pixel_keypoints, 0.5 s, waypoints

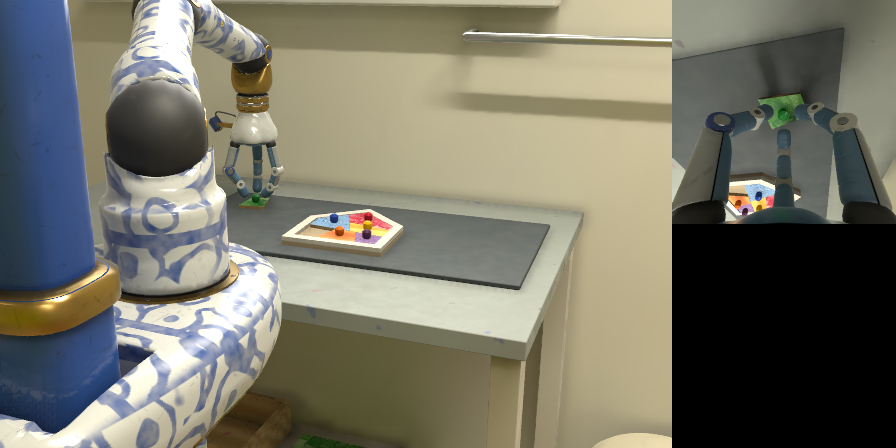R -152 -68 1552, 0 95 31, 88 -15 46, 29, tips 0 -22 147, 19 11 147, -19 11 147. Base. Camera 1240, -1 -95 -31

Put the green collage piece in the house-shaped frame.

R417362503411457505428453501t500507500i493496500m507496500 B500500500
